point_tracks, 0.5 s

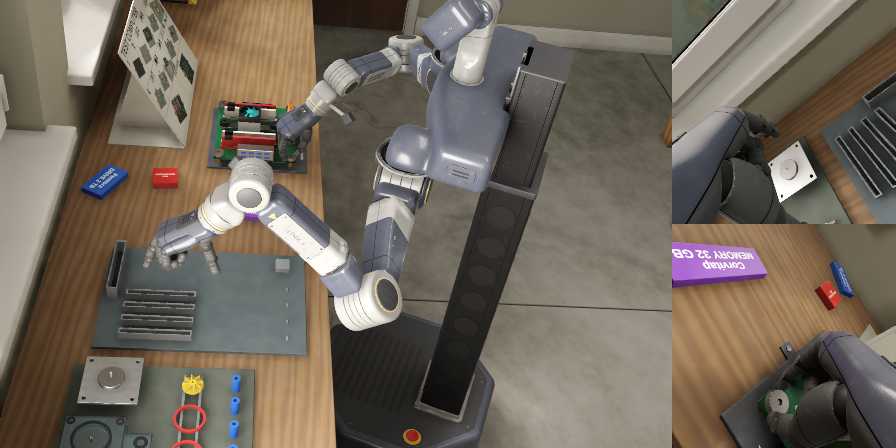R -112 -172 2072, -16 68 72, -88 23 -41, 9, tips 12 29 124, 17 62 125, 7 45 63, -10 43 56, -22 42 51. L -271 73 1451, -12 75 65, 99 9 8, 72, tips 15 13 123, 15 -106 123, 6 -43 74, -10 -40 66, -21 -39 59. Base. Camera 1293, 11 -74 -66
0: (296.2, 117.2, 1.985)
1: (295.4, 153.0, 2.078)
2: (284.8, 155.3, 2.066)
3: (0.012, 0.029, 0.124)
4: (0.017, 0.062, 0.125)
5: (0.007, 0.045, 0.063)
6: (-0.010, 0.043, 0.056)
7: (-0.022, 0.042, 0.051)
10: (179.7, 212.8, 1.373)
11: (206.4, 266.9, 1.455)
12: (153.3, 262.5, 1.447)
13: (0.015, 0.013, 0.123)
14: (0.015, -0.106, 0.123)
15: (0.006, -0.043, 0.074)
16: (-0.010, -0.040, 0.066)
17: (-0.021, -0.039, 0.059)
base: (0.000, 0.000, 0.000)

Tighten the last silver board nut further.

0: (296.0, 117.1, 1.985)
1: (297.3, 152.4, 2.080)
2: (282.7, 155.5, 2.064)
3: (0.014, 0.023, 0.124)
4: (0.016, 0.071, 0.125)
5: (0.007, 0.044, 0.070)
6: (-0.010, 0.040, 0.059)
7: (-0.021, 0.039, 0.054)
10: (179.6, 212.8, 1.373)
11: (206.4, 266.9, 1.455)
12: (153.2, 262.5, 1.447)
13: (0.015, 0.012, 0.123)
14: (0.015, -0.106, 0.124)
